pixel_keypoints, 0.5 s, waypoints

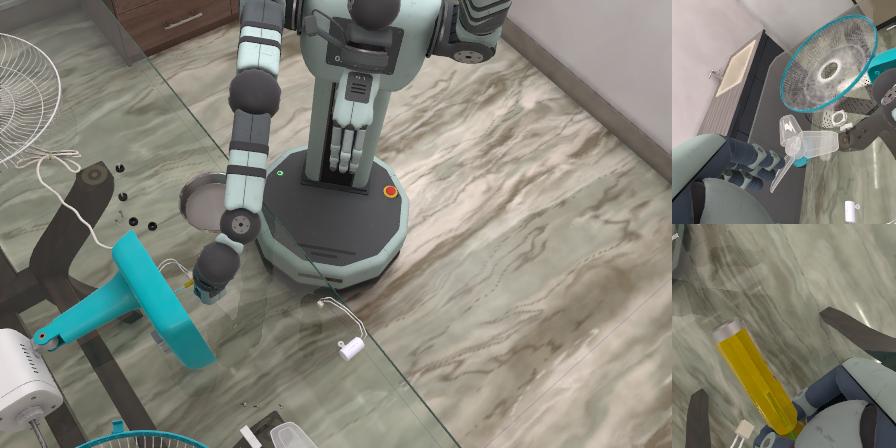R -270 98 1167, -64 -22 73, 29 82 50, 0, tips 14 33 103, 15 40 103, 5 39 51, -9 36 47. L 8 -129 904, -10 50 86, 13 -85 51, 81, tips 13 10 103, 18 -89 104, 3 -89 105, -11 -90 102. Camera 1133, 11 -50 -86

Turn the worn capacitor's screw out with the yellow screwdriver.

R382574484360569503364582497t502527486i505479487m500499502r500500500 L513289500508335500500411500
